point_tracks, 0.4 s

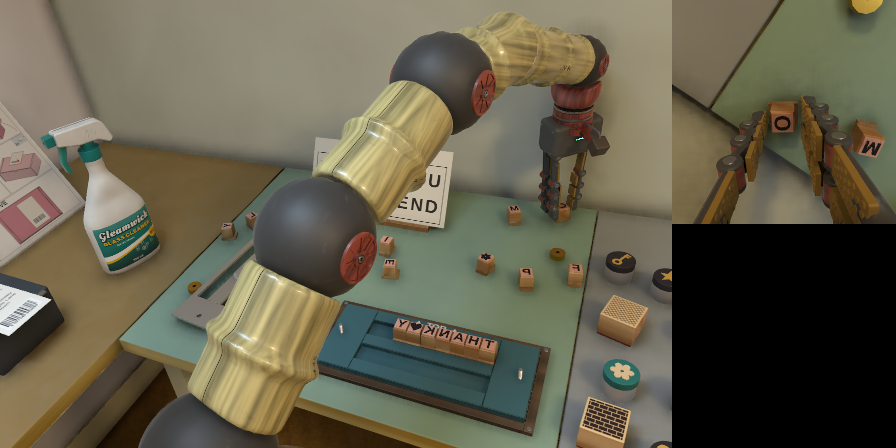R 423 -41 1084, 13 78 61, -95 27 -14, 33. Base. Camera 675, -11 -81 -57
0: (567.4, 146.2, 1.011)
1: (572.9, 197.8, 1.088)
2: (547.7, 205.1, 1.080)
base: (0.000, 0.000, 0.000)

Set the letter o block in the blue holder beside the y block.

0: (567.8, 146.2, 1.012)
1: (570.2, 198.6, 1.087)
2: (551.3, 204.2, 1.082)
